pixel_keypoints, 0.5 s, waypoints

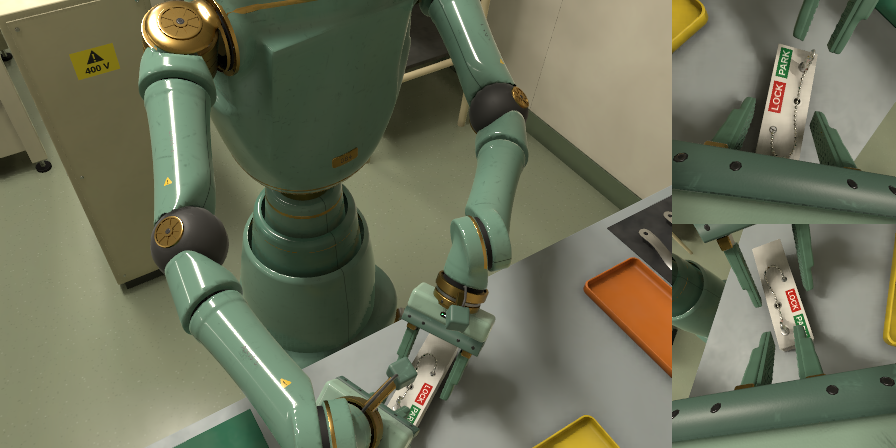R 71 237 771, 40 12 91, 80 45 -40, 23. L 122 214 836, -31 91 29, -86 -40 33, 62. Camera 1645, 0 -67 -75

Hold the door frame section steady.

R525793530545754525572782526 L611634509568734500595755516
